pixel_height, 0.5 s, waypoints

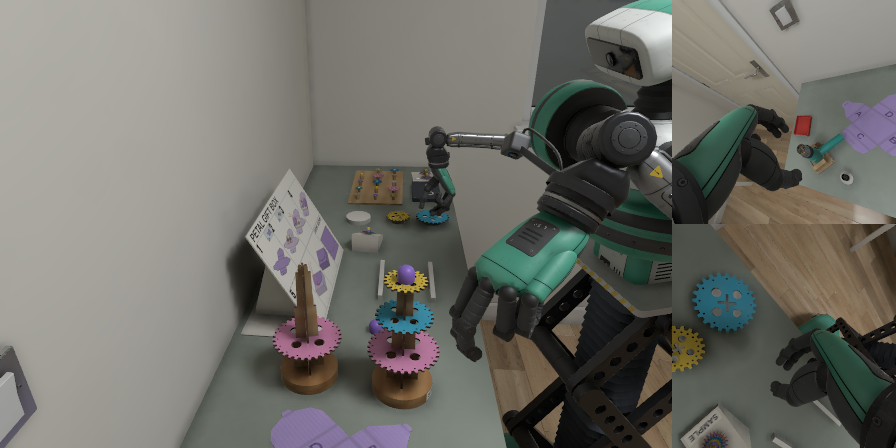R 263 639 1390, -53 84 -10, 84 54 -1, 24, tips 15 28 125, 23 66 125, 7 66 125, -10 40 66, -21 39 59. L 161 344 427, -1 100 2, 88 0 48, 59, tips 15 -10 124, 24 -84 126, 6 -84 126, -10 -40 66, -21 -39 60. Base. Camera 751, -1 44 90, 100 3 0

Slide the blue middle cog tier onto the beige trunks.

R447200077508498507499t500501500r500500500l501500499 L495331407500500500499t500500500i500500500m500500500r500500500l500500499 B500500500
